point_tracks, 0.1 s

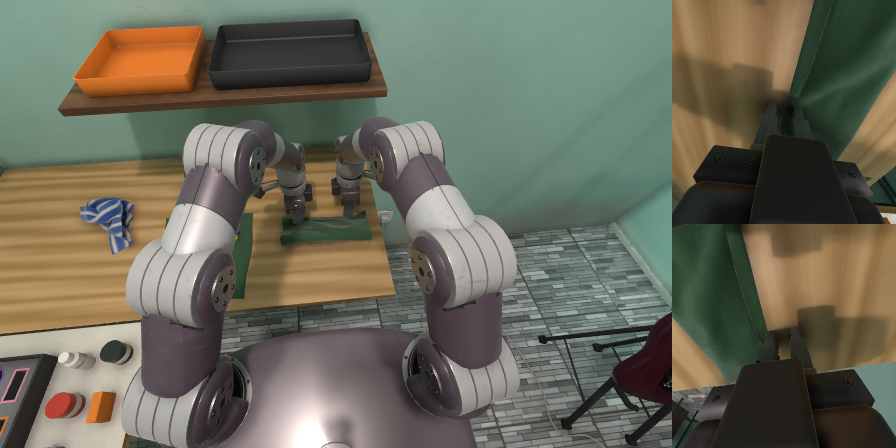R 34 -48 860, 0 55 83, -10 -83 55, 21. L -108 -25 843, 0 56 83, 9 82 -56, 22. Base. Head -6 56. Camera 1462, 0 -56 -83
0: (348.2, 178.9, 0.760)
1: (347.4, 212.3, 0.849)
2: (345.8, 201.3, 0.871)
10: (292.5, 186.7, 0.744)
11: (297.5, 220.5, 0.831)
12: (297.2, 208.7, 0.855)
base: (0.000, 0.000, 0.000)
head: (-0.099, 0.980)

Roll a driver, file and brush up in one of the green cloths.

0: (347.9, 177.6, 0.765)
1: (347.1, 210.9, 0.854)
2: (345.5, 199.9, 0.876)
10: (292.4, 185.3, 0.749)
11: (297.4, 219.0, 0.836)
12: (297.1, 207.3, 0.860)
head: (-0.097, 0.979)
